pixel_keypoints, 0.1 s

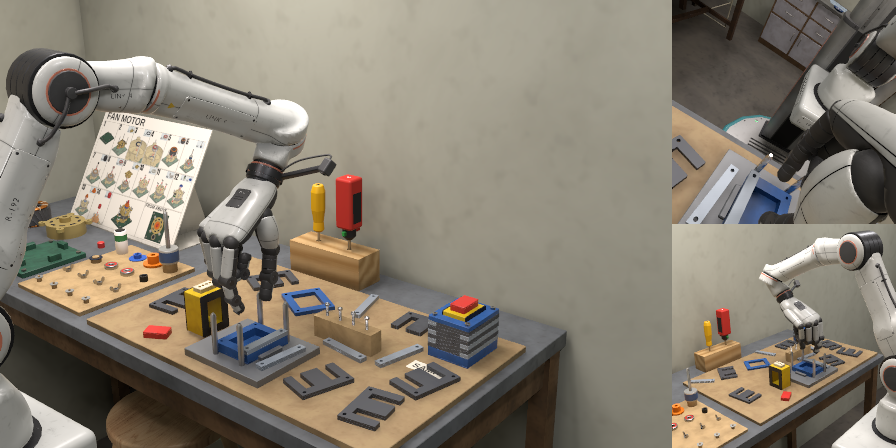R -141 121 1397, 9 96 28, -65 27 -71, 22, tips 21 36 177, 21 97 178, 9 61 105, -14 57 93, -31 55 85. Base. Camera 1496, -2 -94 -33

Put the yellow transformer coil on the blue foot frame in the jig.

R400493511417587513395602509t500492500i500508500m500500500r500500500l500500500 B500500500
